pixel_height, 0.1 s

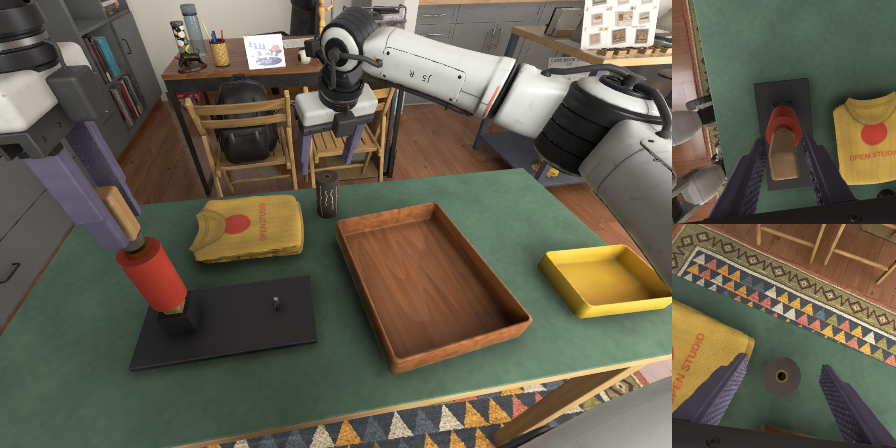R -22 338 547, -15 93 35, 91 0 41, 86. L -246 235 252, 0 100 0, -20 0 98, 42. Base. Head -22 43. Camera 471, 0 69 73, 100 0 0

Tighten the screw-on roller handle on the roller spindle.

R324160133 L118221237 B500500500
